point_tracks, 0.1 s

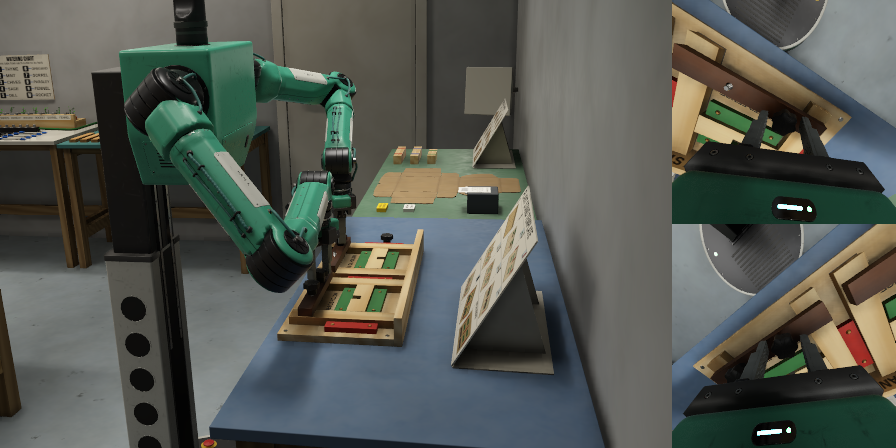R -40 113 1736, 4 96 28, 60 -24 77, 47. L 11 33 1994, 3 96 28, -18 -27 95, 47. Base. Camera 681, -3 -96 -29
0: (316.2, 222.1, 1.703)
1: (309.5, 274.8, 1.710)
2: (326.9, 266.5, 1.762)
10: (337.6, 192.2, 1.960)
11: (336.8, 231.4, 2.026)
12: (341.3, 238.5, 1.962)
base: (0.000, 0.000, 0.000)

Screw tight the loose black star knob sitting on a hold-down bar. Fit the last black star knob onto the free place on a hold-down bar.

0: (316.0, 219.5, 1.701)
1: (309.4, 272.3, 1.708)
2: (326.8, 264.1, 1.760)
10: (337.4, 188.9, 1.958)
11: (336.7, 228.3, 2.023)
12: (341.2, 235.3, 1.960)
